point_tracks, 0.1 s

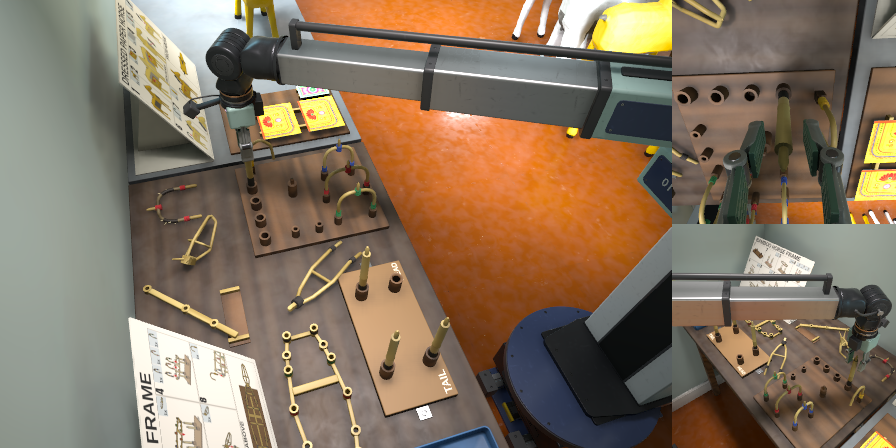R -196 -165 1072, -3 62 79, -29 -76 58, 36. Base. Camera 884, 3 -62 -79
0: (237.2, 101.8, 0.978)
1: (246.6, 155.5, 1.056)
2: (242.0, 138.2, 1.088)
base: (0.000, 0.000, 0.000)

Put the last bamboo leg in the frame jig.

0: (238.1, 106.7, 0.987)
1: (247.2, 159.6, 1.065)
2: (242.7, 142.3, 1.098)
